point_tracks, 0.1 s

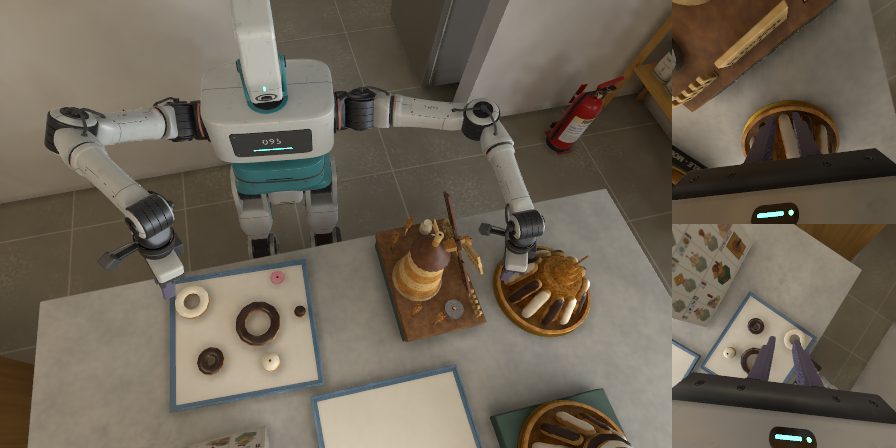R -371 134 922, -22 57 79, -58 -73 36, 32. L 476 130 1196, 15 49 86, 22 -86 46, 32. Base. Camera 1204, 2 -45 -89
0: (157.8, 256.8, 0.827)
1: (168.9, 294.2, 0.913)
2: (158.4, 275.6, 0.931)
10: (513.3, 250.4, 1.093)
11: (504.9, 260.8, 1.208)
12: (504.1, 277.6, 1.184)
base: (0.000, 0.000, 0.000)

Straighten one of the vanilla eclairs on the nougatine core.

0: (158.0, 256.7, 0.827)
1: (169.1, 294.2, 0.913)
2: (158.6, 275.5, 0.931)
10: (514.6, 247.6, 1.113)
11: (505.7, 263.3, 1.223)
12: (506.9, 279.1, 1.193)
